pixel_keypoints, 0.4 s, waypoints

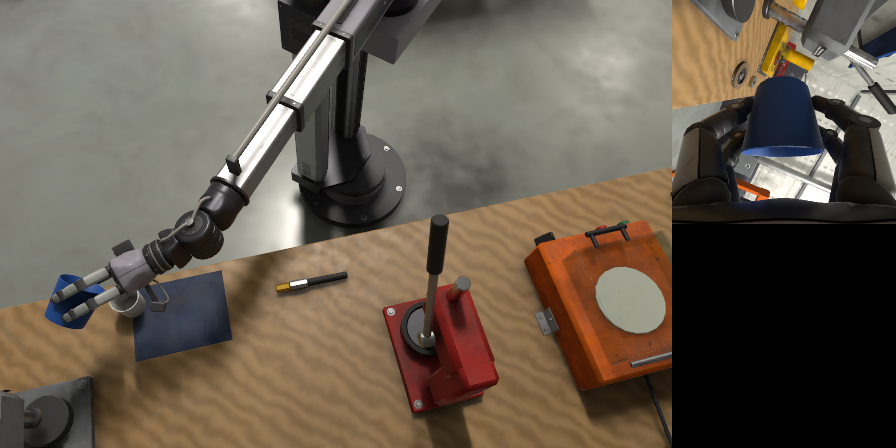R -461 138 884, -87 48 -11, 13 2 -99, 59, tips 19 -39 146, 18 36 147, -18 37 146, -18 -38 146. Camera 1069, 3 -43 -90

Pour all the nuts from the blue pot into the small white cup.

R303570512248614504235624521t500520496i500472493m500472493r500528493
